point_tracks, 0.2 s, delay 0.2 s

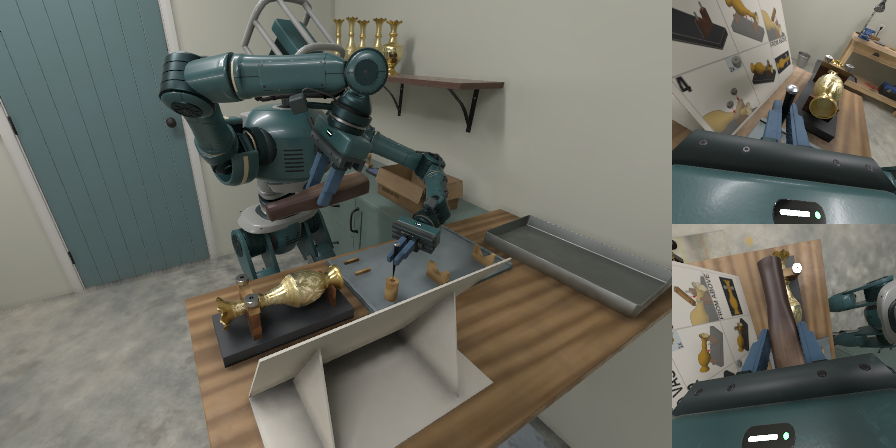R -31 -57 564, -37 81 46, -46 -59 66, 38. L 138 79 740, -64 57 -52, -76 -34 56, 8. Base. Camera 1379, 2 -89 -46
0: (343.7, 127.2, 0.509)
1: (324.9, 199.6, 0.544)
2: (311.0, 182.6, 0.583)
10: (419.4, 227.4, 0.802)
11: (388.7, 254.5, 0.748)
12: (398.9, 259.3, 0.732)
base: (0.000, 0.000, 0.000)

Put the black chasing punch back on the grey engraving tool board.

0: (343.7, 126.8, 0.509)
1: (320.3, 193.5, 0.556)
2: (315.2, 187.4, 0.571)
10: (417.5, 240.3, 0.822)
11: (388.7, 268.2, 0.766)
12: (395.9, 271.8, 0.754)
